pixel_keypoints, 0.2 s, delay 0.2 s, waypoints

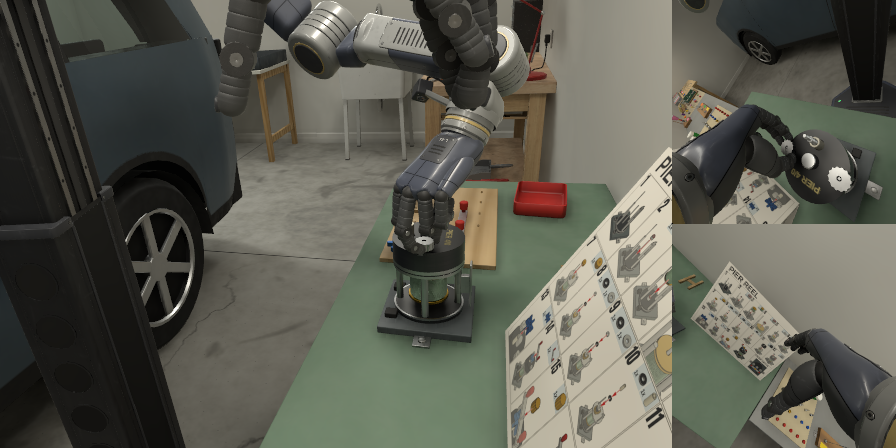R 4 -71 250, 8 90 42, 99 -4 -11, 96, tips 15 -12 123, 21 106 124, 4 106 125, -13 107 122, -28 104 102. L 115 19 645, 8 91 42, 80 -31 51, 18, tips 15 -28 124, 24 -61 125, 6 -62 126, -10 -41 66, -21 -39 59. Base. Camera 1288, -8 -91 -42

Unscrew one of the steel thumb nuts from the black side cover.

R484057503397302502622279502 L585389502588516501583527502t500490498i499505498m500507498r500500495l500500496 B500500500
